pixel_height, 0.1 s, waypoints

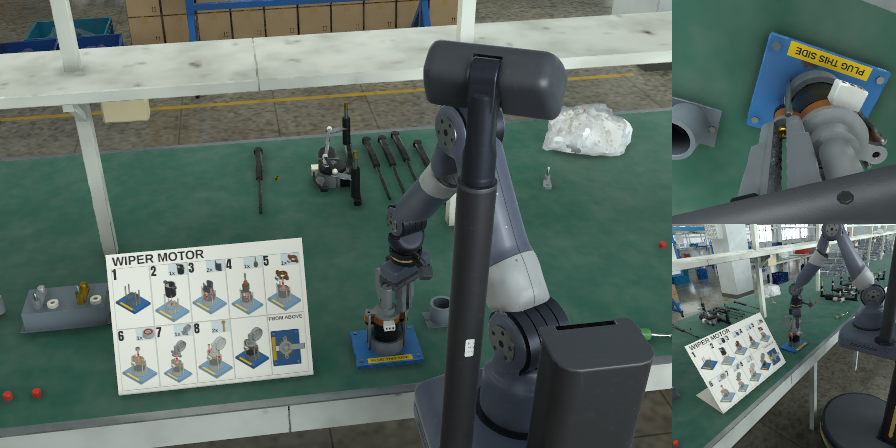R 128 1076 1399, 0 100 0, -74 0 -67, 8. Base. Camera 1200, -1 53 85, 100 2 0

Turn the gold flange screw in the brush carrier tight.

R403303124500603501492 B500500500
